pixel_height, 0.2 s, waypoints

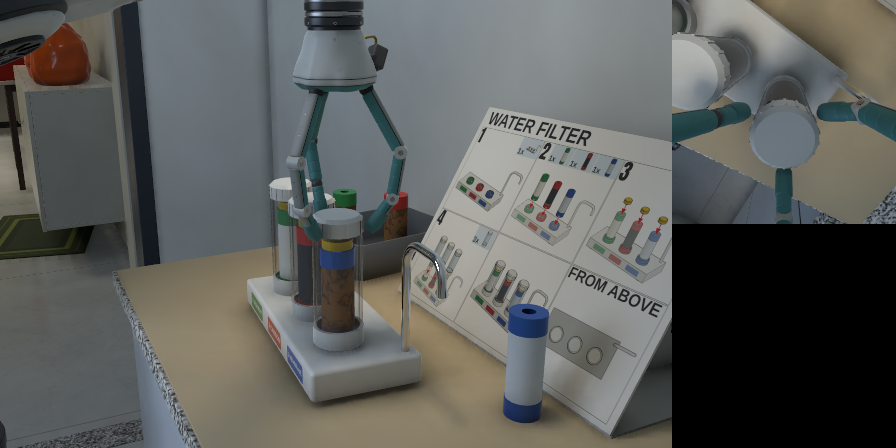R -2 225 754, 0 100 0, 42 0 -91, 63, tips 0 -38 200, 32 19 199, -33 19 199. Base. Camera 409, 0 29 96, 100 1 0

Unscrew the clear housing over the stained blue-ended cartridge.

R335220185500498500497t500503500i498499500m502499500 B500500500
